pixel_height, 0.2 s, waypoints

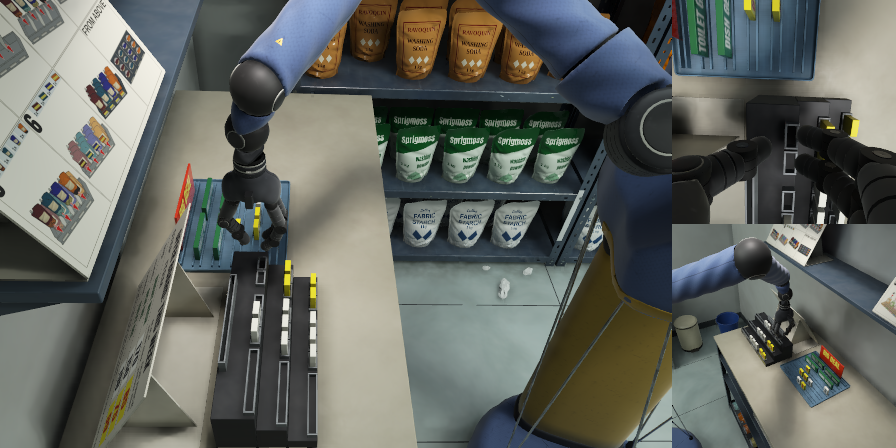R -126 844 819, 0 100 -1, 100 0 0, 22, tips 0 -23 177, 15 22 178, -15 22 179. Base. Camera 1037, 3 70 71, 100 -5 0

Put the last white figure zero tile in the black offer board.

R254220187500500500500t500500500i500499500m500500500 B500500500
